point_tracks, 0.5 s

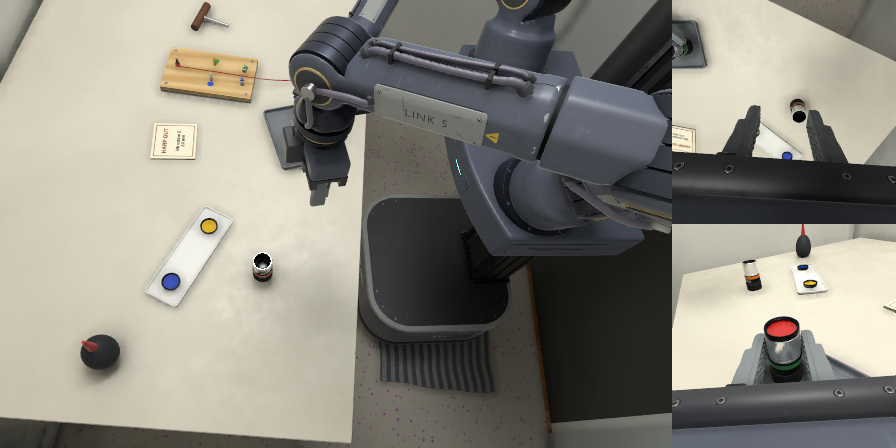R -71 -168 904, -46 86 -24, -89 -45 10, 34. L -32 -60 652, -13 44 89, 23 88 -41, 46. Camera 787, 13 -44 -89
0: (326.9, 90.1, 0.933)
1: (310.9, 143.7, 0.901)
2: (287.0, 132.1, 0.907)
10: (321.1, 127.9, 0.545)
11: (317.5, 200.7, 0.638)
12: (307.7, 161.3, 0.665)

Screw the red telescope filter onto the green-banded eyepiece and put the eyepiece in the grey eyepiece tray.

0: (327.3, 89.9, 0.933)
1: (316.5, 146.2, 0.900)
2: (281.2, 128.7, 0.908)
10: (321.1, 127.9, 0.545)
11: (317.5, 200.8, 0.638)
12: (307.8, 161.4, 0.665)
